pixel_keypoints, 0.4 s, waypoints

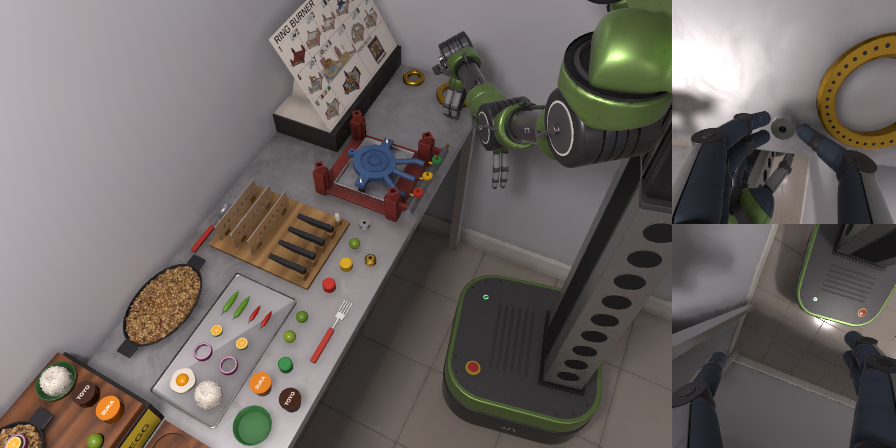R 463 -174 1629, 8 59 80, 5 80 -59, 126, tips 0 -74 145, 12 73 147, -12 73 146. L 350 -332 1617, 1 69 73, 55 -61 57, 29, tips 0 23 145, 12 -23 146, -12 -23 147. Base. Camera 2011, -9 -59 -80

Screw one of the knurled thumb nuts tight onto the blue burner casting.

R662367500t500499500i500501500m500500500 L624279505621328502615337507t500495500i500506500m500505500 B500500500
